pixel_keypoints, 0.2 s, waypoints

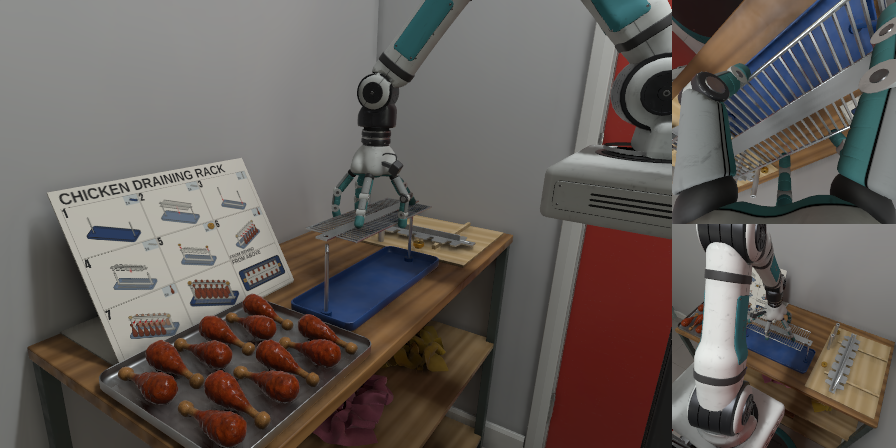R 77 -20 1016, -2 96 29, -82 -19 54, 129, tips 0 -70 149, 114 -37 128, 42 60 147, -42 60 147, -112 -36 129. Base. Camera 1234, 2 -95 -30

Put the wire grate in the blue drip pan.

R538407503564499508510483500t500516500i500500501m495490501r505490501l500500500 B500500500
